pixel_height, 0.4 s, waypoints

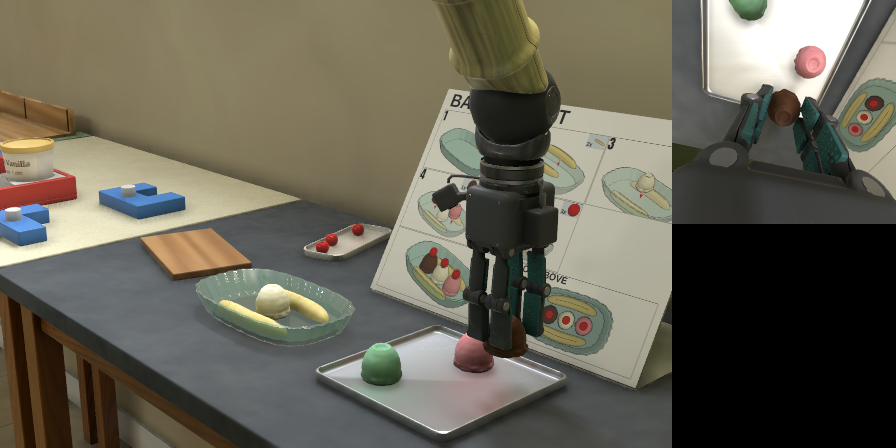R 174 385 951, 0 100 0, 76 0 65, 39. Base. Camera 467, 0 28 96, 100 1 0

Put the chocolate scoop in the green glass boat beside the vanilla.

R387267106500500500496 B500500500
